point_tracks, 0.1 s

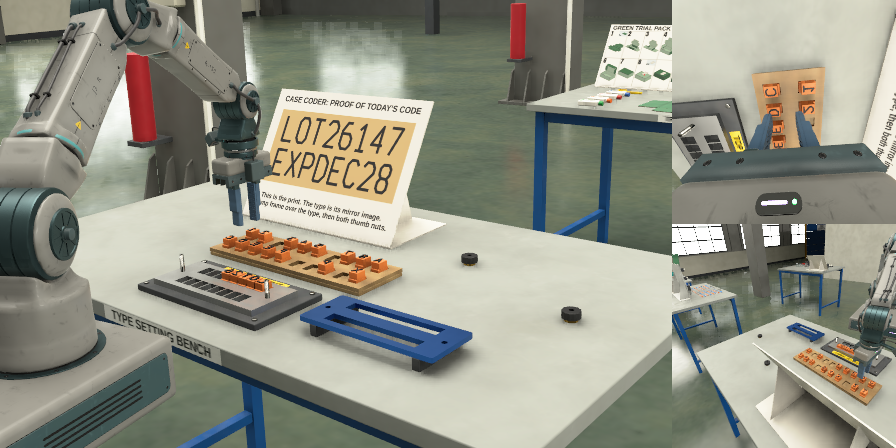R -172 -14 1632, 5 96 29, 66 -25 70, 33. Base. Camera 535, -5 -95 -29
0: (240.0, 154.5, 1.598)
1: (235.1, 219.0, 1.613)
2: (255.3, 212.3, 1.651)
base: (0.000, 0.000, 0.000)

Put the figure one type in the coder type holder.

0: (243.7, 154.7, 1.638)
1: (239.0, 217.5, 1.655)
2: (258.6, 210.9, 1.692)
